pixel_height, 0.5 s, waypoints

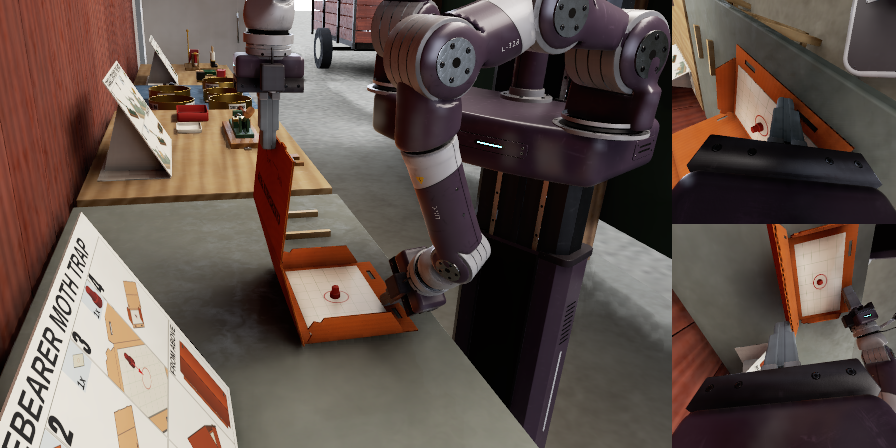R -93 210 837, -1 100 0, 97 1 25, 0. L 112 481 853, -32 69 65, 31 72 -62, 0. Base. Camera 498, 1 38 93, 100 -4 0

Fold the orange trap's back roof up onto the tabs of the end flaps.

R314164246500500499500 L389301010498500499501 B500500500
